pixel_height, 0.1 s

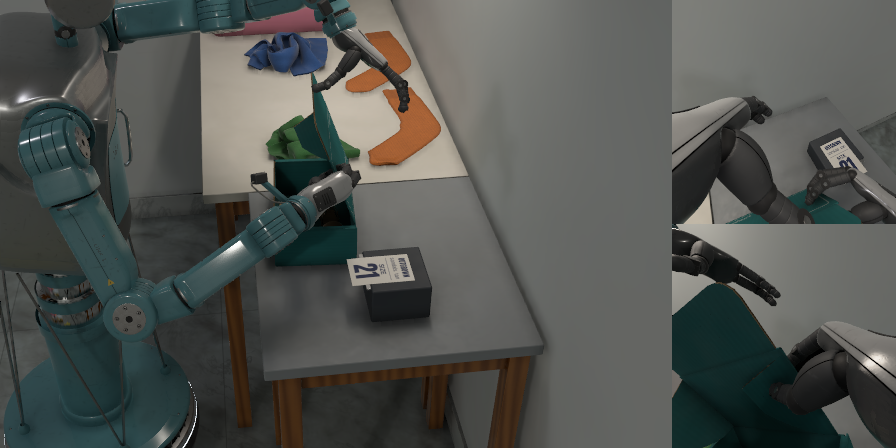R -4 925 1383, 6 29 96, 95 -32 4, 1, tips 15 41 122, 20 57 124, 5 58 124. L 42 799 1415, -19 80 -56, -96 -26 -5, 96, tips 15 36 106, 21 -130 107, 4 -130 108. Base. Camera 1119, 0 60 80, 100 0 0

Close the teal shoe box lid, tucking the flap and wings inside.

R324178178499499484499t499519492i500485494m500491495 L350115298506489515500t500500500i500500500m500500500 B500500500
